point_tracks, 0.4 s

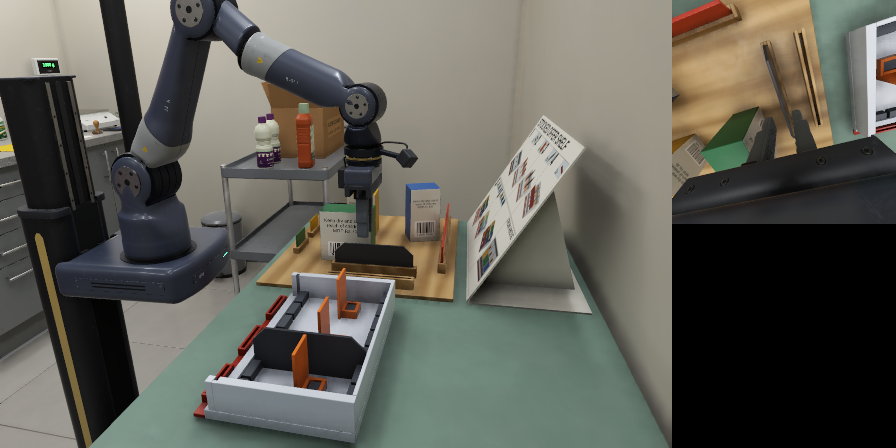R 53 7 897, 3 95 32, -25 31 -92, 24. Base. Camera 1254, -3 -95 -32
0: (362.9, 162.9, 0.859)
1: (366.0, 223.1, 0.917)
2: (361.3, 230.6, 0.877)
base: (0.000, 0.000, 0.000)

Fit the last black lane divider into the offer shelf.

0: (362.4, 162.8, 0.858)
1: (365.9, 222.6, 0.918)
2: (360.8, 230.8, 0.875)
